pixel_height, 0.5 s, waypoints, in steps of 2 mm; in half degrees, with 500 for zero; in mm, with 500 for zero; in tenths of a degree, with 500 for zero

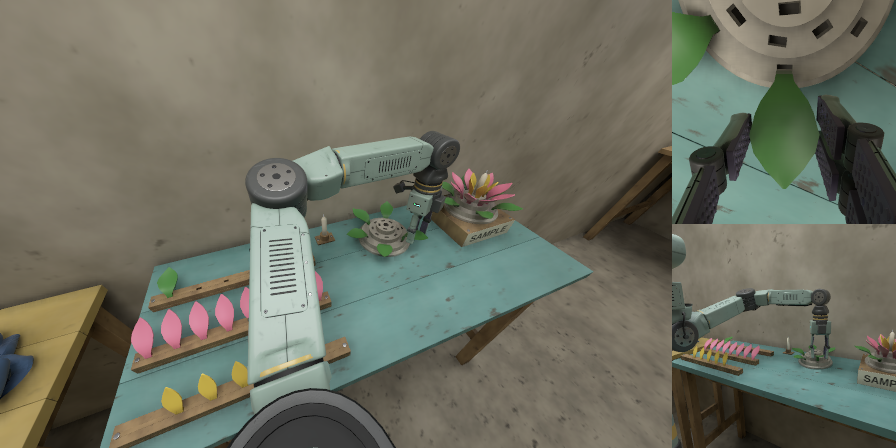R 231 447 479, 3 100 -3, 65 0 76, 44. Base. Camera 1349, 0 65 76, 100 0 0

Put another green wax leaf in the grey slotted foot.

R413234446501501499499 B500500500
